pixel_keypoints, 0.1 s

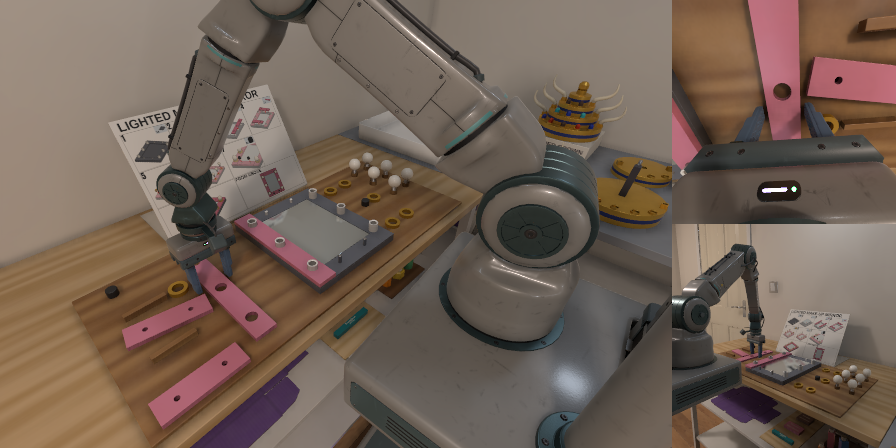R -251 110 720, 0 81 59, -70 42 -58, 58. Base. Camera 534, 0 -81 -59

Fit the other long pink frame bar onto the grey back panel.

R363509499385572484368586516
